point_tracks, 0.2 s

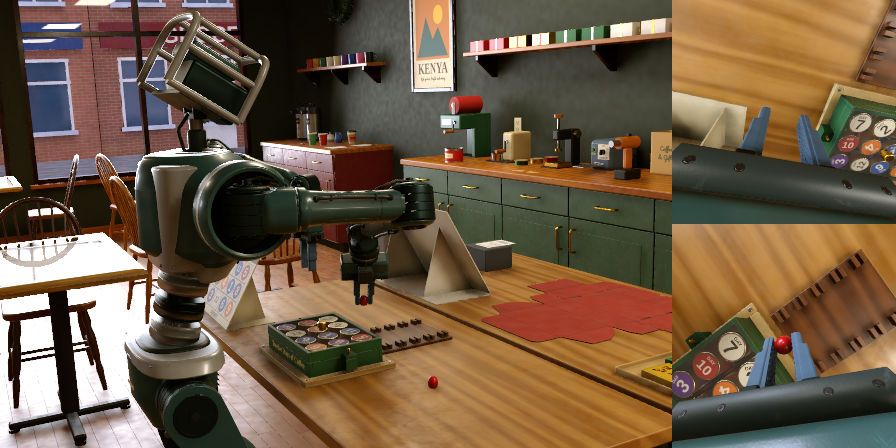R 67 181 1840, 1 84 54, 100 -4 5, 20. L -72 107 1996, 4 99 17, 44 13 -89, 34. Base. Camera 621, -4 -98 -18
0: (363.4, 257.1, 1.775)
1: (354.5, 297.9, 1.839)
2: (370.8, 297.2, 1.841)
10: (305.8, 218.6, 1.976)
11: (311.9, 265.6, 1.972)
12: (303.7, 261.9, 2.019)
base: (0.000, 0.000, 0.000)

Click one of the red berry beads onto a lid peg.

0: (344.4, 257.7, 1.779)
1: (337.4, 298.6, 1.840)
2: (345.6, 297.9, 1.845)
10: (305.1, 220.3, 1.993)
11: (311.2, 266.8, 1.990)
12: (303.0, 263.0, 2.038)
